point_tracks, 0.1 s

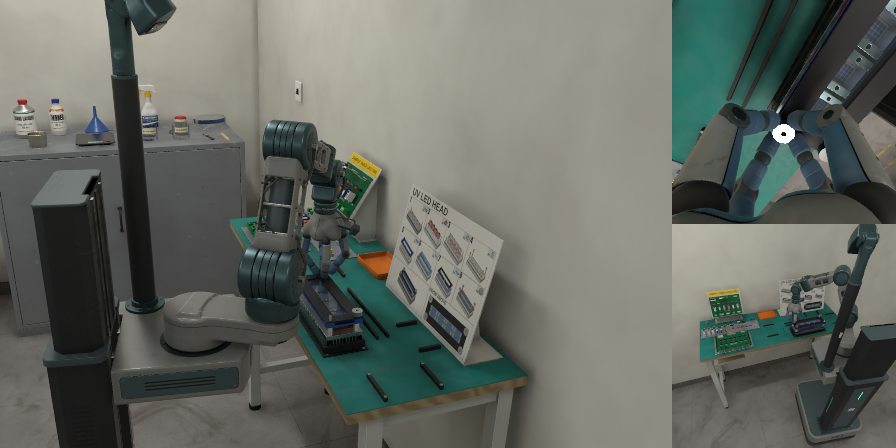R -31 116 1641, -3 93 35, -99 1 -10, 20, tips 0 -19 157, 19 0 158, 0 20 158, -20 0 157. Base. Camera 792, 3 -93 -36
0: (324.0, 224.7, 1.598)
1: (330.7, 267.3, 1.643)
2: (315.5, 267.6, 1.639)
3: (0.000, -0.019, 0.157)
4: (0.019, 0.000, 0.158)
5: (0.000, 0.020, 0.158)
6: (-0.020, 0.000, 0.157)
base: (0.000, 0.000, 0.000)

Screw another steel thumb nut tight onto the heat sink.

0: (324.1, 224.6, 1.598)
1: (327.1, 268.1, 1.637)
2: (319.3, 266.5, 1.645)
3: (0.000, -0.002, 0.146)
4: (-0.010, 0.000, 0.139)
5: (0.000, -0.010, 0.139)
6: (0.008, 0.000, 0.140)
